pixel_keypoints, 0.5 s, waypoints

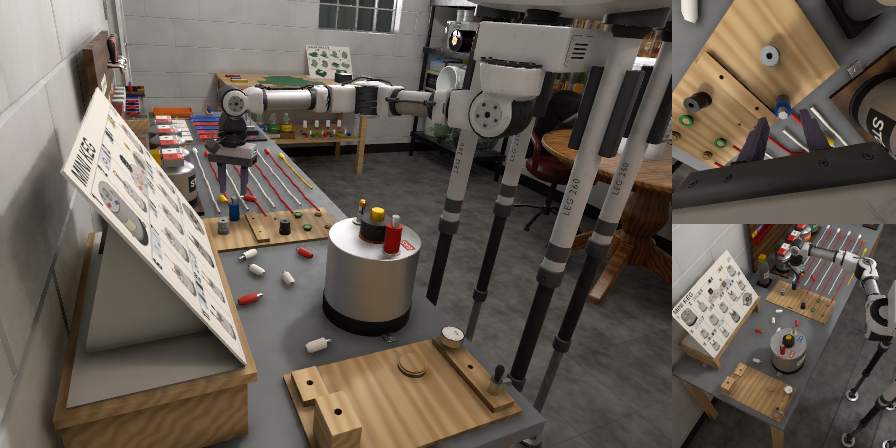R -266 -91 1120, -9 90 43, -99 -14 9, 44. Base. Camera 518, 7 -90 -43

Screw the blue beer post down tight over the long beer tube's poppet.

R397397510409465510386460510 B500500500
